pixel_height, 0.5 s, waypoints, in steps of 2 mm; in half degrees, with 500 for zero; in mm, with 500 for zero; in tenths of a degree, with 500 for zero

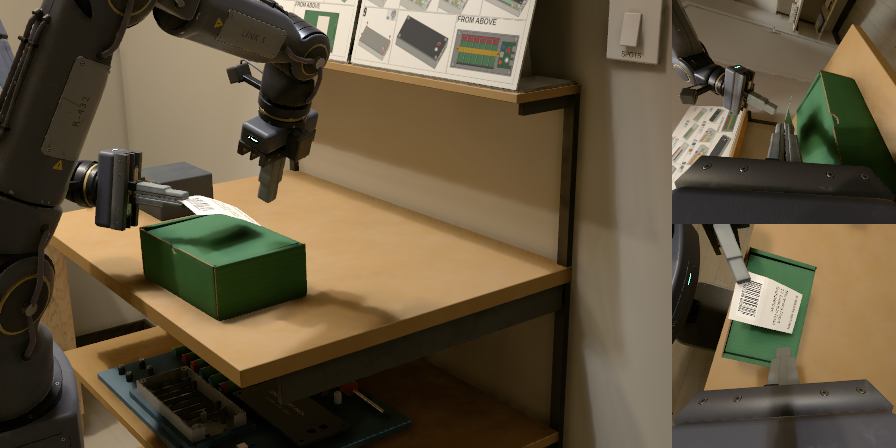R -105 351 1274, -22 93 31, 58 -13 81, 0. L -235 367 1304, 95 9 -31, -13 99 -10, 0. Base. Camera 1287, -1 30 95, 100 3 0

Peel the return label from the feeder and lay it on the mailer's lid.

R266190468501501501500 L183204457500500500501 B500500500
